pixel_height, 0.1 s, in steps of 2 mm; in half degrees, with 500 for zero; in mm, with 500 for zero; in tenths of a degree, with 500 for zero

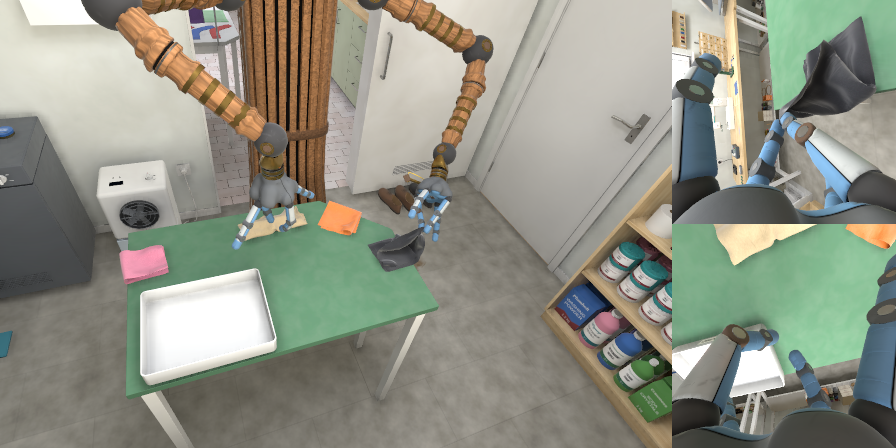R -100 801 793, 3 100 0, 76 -2 -65, 29, tips 0 -24 179, 146 0 158, 0 24 179, -146 0 158. L 390 896 913, -26 53 -81, -76 41 51, 0, tips 0 6 182, 115 0 177, 0 -10 184, -115 0 177. Base. Camera 1860, 7 70 71, 100 -9 0

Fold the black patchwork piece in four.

R276221530500501495501i500500499m500500500r500500500 L423223490507504496500t500479488i500500500m500533481r500500500 B500500500
